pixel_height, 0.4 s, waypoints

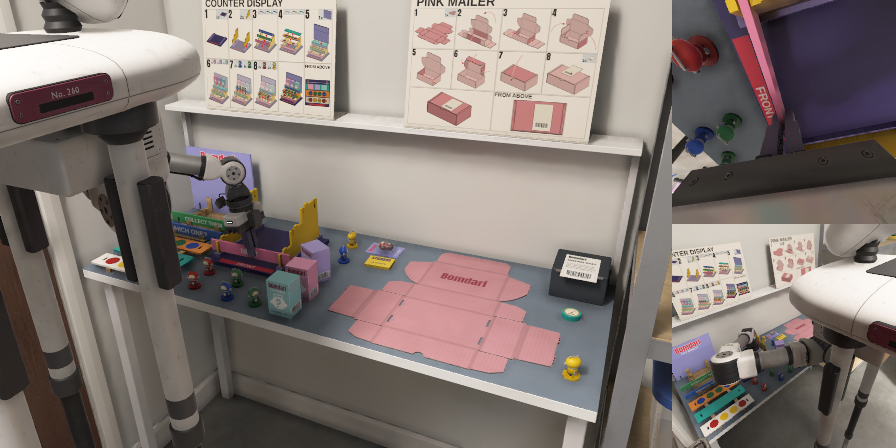R -245 688 1355, 16 98 -7, 46 -1 89, 5. Base. Camera 737, -2 41 91, 100 4 0

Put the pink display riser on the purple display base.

R248253048499500501495
